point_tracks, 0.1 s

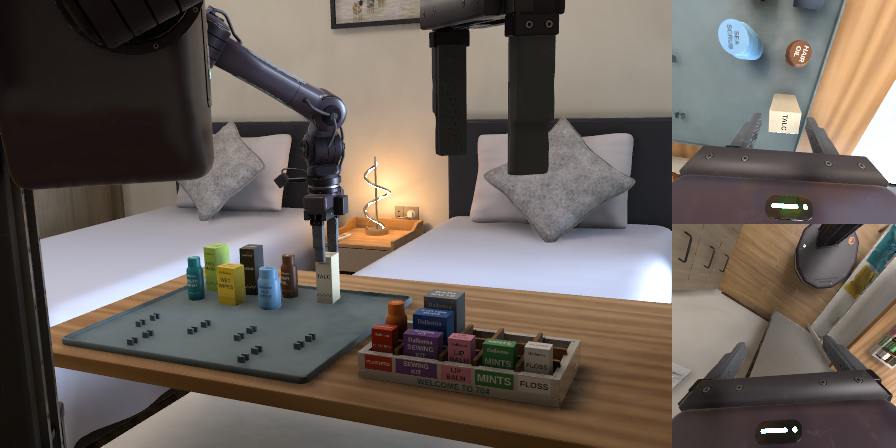R 92 -50 472, 4 98 19, -20 -18 96, 110. L -19 55 1522, 4 98 19, 34 -19 92, 64. Base. Camera 448, -4 -98 -19
0: (483.9, -60.0, 0.449)
1: (530.9, 152.4, 0.409)
2: (447.7, 136.2, 0.534)
10: (323.1, 191.2, 1.499)
11: (332.6, 245.8, 1.561)
12: (318.1, 255.3, 1.484)
base: (0.000, 0.000, 0.000)

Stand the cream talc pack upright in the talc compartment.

0: (483.5, -60.2, 0.449)
1: (530.5, 152.4, 0.409)
2: (447.4, 136.0, 0.535)
10: (323.5, 196.3, 1.501)
11: (331.2, 251.9, 1.552)
12: (320.7, 259.0, 1.496)
